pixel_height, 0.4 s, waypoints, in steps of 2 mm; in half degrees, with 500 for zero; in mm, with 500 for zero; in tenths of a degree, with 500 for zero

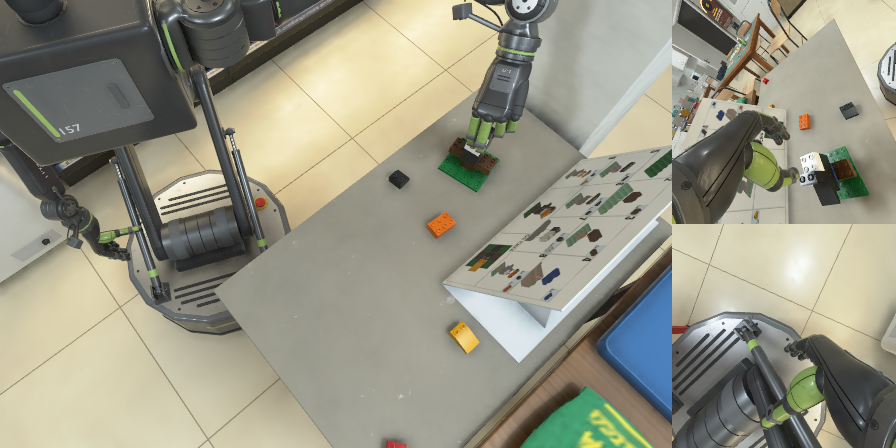R -597 1244 492, 75 63 21, -51 74 -44, 96, tips 15 -12 123, 21 106 124, 4 106 125, -13 107 122, -28 104 102. L 256 721 498, 15 99 -8, 45 1 89, 44, tips 14 -17 124, 24 -77 125, 7 -77 125, -10 -41 62, -22 -40 57. Base. Camera 1624, -1 92 40, 100 2 0

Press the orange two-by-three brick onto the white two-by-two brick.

R130243190t500500500i500500500r500500500 L467167449501449509501t500500500i500500500m500500500r500500504l500501502 B500500500
